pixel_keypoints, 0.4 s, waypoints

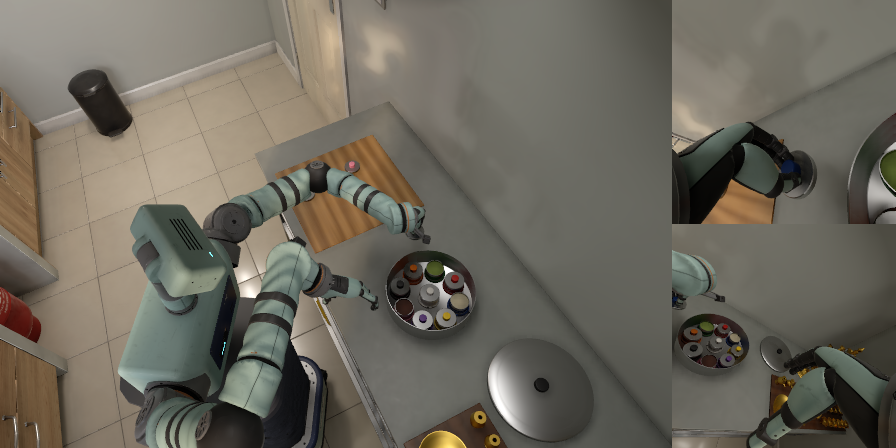R 28 162 936, 9 56 82, 99 2 -12, 81, tips 13 -10 103, 18 89 104, 3 90 105. L 234 14 1323, 9 55 83, -47 76 -46, 14, tips 13 -26 104, 17 -53 105, 4 -53 105. Base. Camera 1232, -9 -56 -82

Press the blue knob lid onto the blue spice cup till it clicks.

R508574500489613500536615500 L612531434606567442610560436t502488496i499508498m500504498 B500500500
